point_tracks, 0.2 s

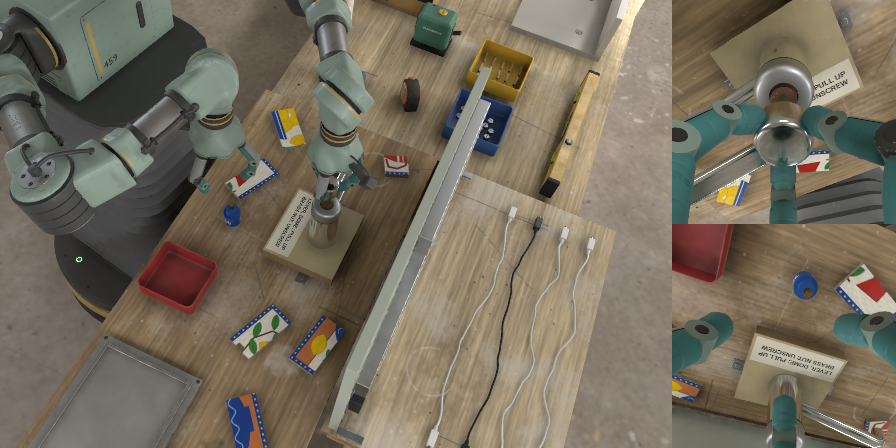R -209 -97 1190, -9 52 85, 56 -68 47, 71, tips 0 -44 147, 37 22 146, -37 22 146. L -11 -72 1203, -9 52 85, -40 77 -51, 29, tips 0 21 145, 19 -10 146, -21 -13 146. Base. Camera 1201, 9 -52 -85
0: (215.4, 127.2, 1.088)
1: (203.2, 185.9, 1.169)
2: (235.4, 153.9, 1.212)
3: (0.000, -0.044, 0.147)
4: (0.037, 0.022, 0.146)
5: (-0.037, 0.022, 0.146)
10: (335.0, 143.2, 1.100)
11: (323.7, 193.6, 1.190)
12: (334.4, 174.0, 1.215)
13: (0.000, 0.021, 0.145)
14: (0.019, -0.010, 0.146)
15: (-0.021, -0.013, 0.146)
base: (0.000, 0.000, 0.000)

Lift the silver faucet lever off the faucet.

0: (215.4, 127.0, 1.088)
1: (203.2, 185.8, 1.169)
2: (235.4, 153.8, 1.212)
3: (0.000, -0.043, 0.147)
4: (0.038, 0.022, 0.146)
5: (-0.038, 0.022, 0.146)
10: (333.8, 136.5, 1.108)
11: (324.0, 184.0, 1.202)
12: (332.2, 170.8, 1.219)
13: (0.000, -0.003, 0.132)
14: (-0.014, 0.007, 0.122)
15: (0.013, 0.008, 0.122)
